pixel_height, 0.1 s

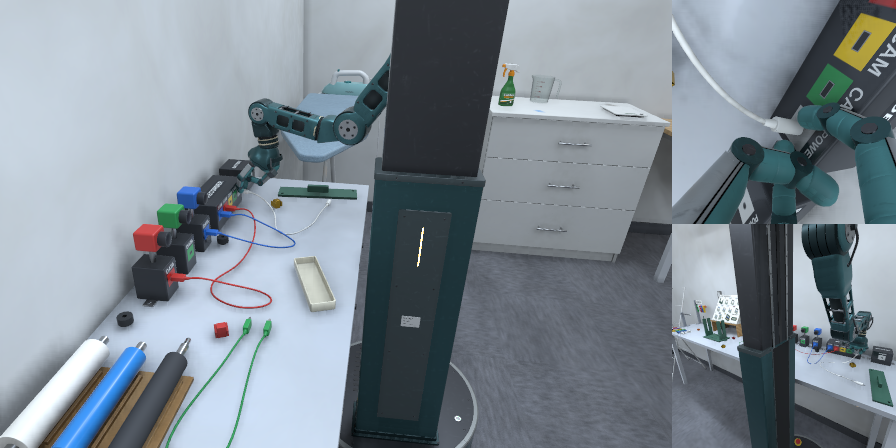R -252 543 1310, -50 86 3, -86 -50 11, 32, tips 0 29 106, 19 11 152, -19 11 153. Base. Camera 596, 2 45 89, 100 -4 0

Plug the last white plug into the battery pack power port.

R250184065501500504499t500500501i501501500m500500500 B500500500
